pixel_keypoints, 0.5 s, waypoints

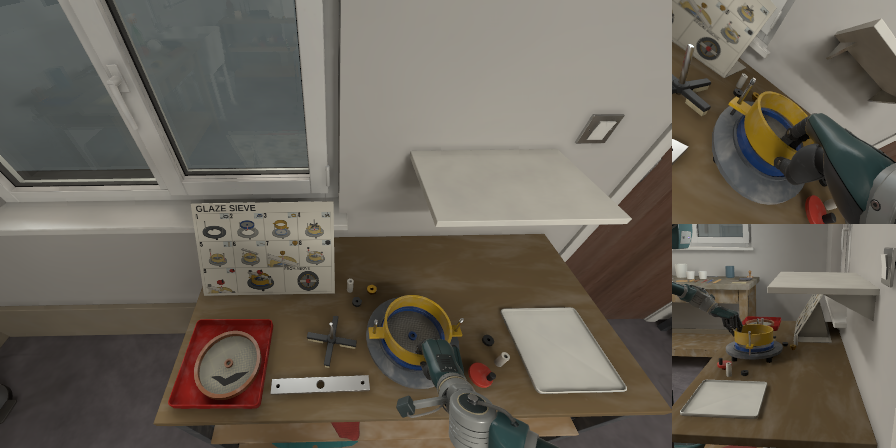R 211 327 692, 1 48 88, 2 -88 48, 0, tips 16 38 123, 24 53 125, 6 54 125, -10 43 56, -22 42 51. Base. Camera 821, 0 -71 -71

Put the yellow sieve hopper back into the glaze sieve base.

R599699515586713511585695516t507546469i491468479m498474481r500500500l500500500 B500500500
